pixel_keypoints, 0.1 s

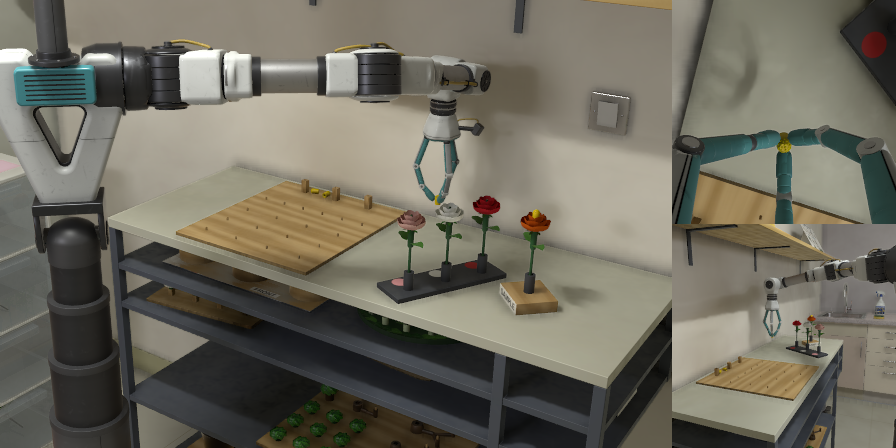R 239 -64 2245, -1 92 39, -69 27 -66, 10, tips 0 -11 199, 9 5 199, -10 6 199. Base. Camera 927, 1 -92 -39

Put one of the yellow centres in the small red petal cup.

R617367471616440470611443473t500508498i489493496m510493496 B500500500
